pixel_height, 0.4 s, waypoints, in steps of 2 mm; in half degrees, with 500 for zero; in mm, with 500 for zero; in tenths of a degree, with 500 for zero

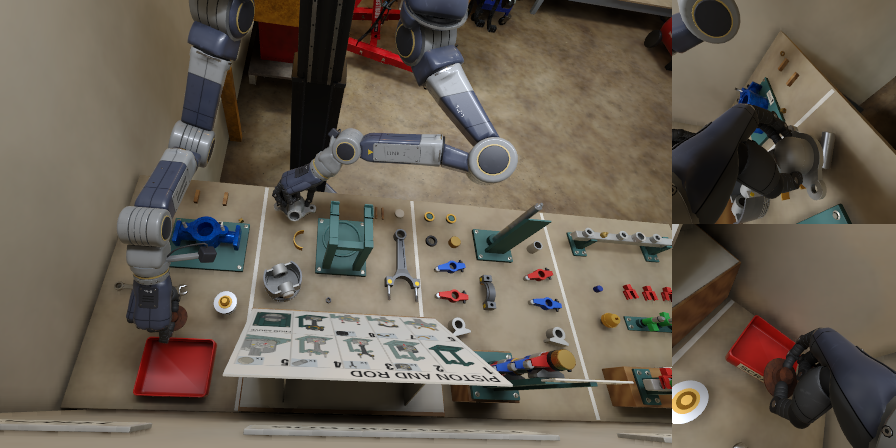R -240 779 155, 0 100 1, -3 1 -100, 8, tips 18 30 107, 18 62 108, 6 44 63, -10 42 56, -22 41 51. L -2 820 481, -1 97 -25, 100 0 -3, 44, tips 16 -15 125, 25 -75 125, 7 -74 125, -10 -43 56, -22 -42 51. Base. Camera 1765, 12 88 45, 99 -13 0

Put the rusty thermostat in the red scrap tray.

R166359477499500500492t500506497i501491495m500500500r500500500l500500501 L294201473500500500485t501470492i497517497m500514495r500501500l500500500 B500500500
